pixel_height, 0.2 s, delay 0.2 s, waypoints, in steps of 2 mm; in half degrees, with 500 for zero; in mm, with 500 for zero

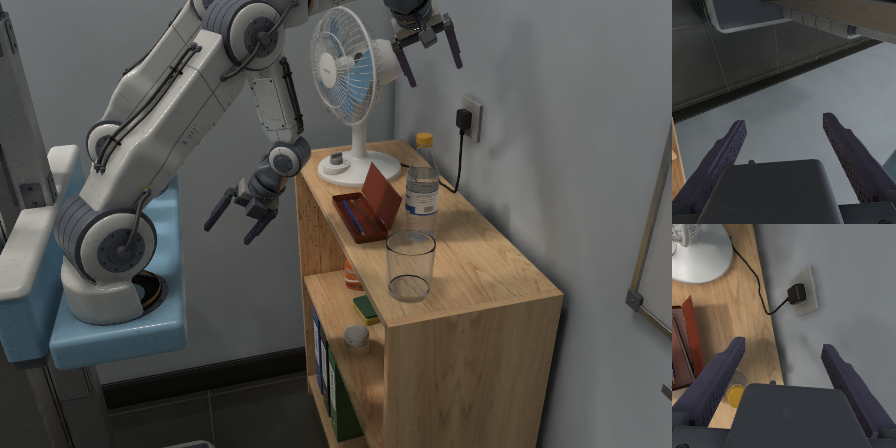R 179 298 1149, 35 81 46, 92 -38 -4, 80. L -238 612 1106, -58 78 23, -81 -53 -27, 80. Camera 1497, -1 48 88, 100 3 0

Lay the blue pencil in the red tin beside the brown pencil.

R434070599 L226232442500500501500
